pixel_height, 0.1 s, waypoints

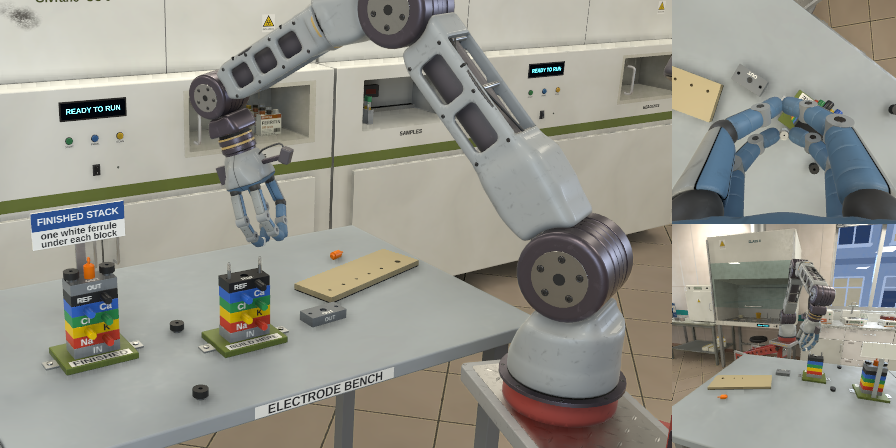R -95 521 1470, 35 93 -11, -32 1 -95, 0, tips 19 -8 146, 18 5 146, -18 12 146, -18 -12 146. Base. Camera 699, 1 32 95, 100 -3 0

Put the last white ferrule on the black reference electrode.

R253247170499497500500t500503499i500496498m500496498r500504498 B500500500
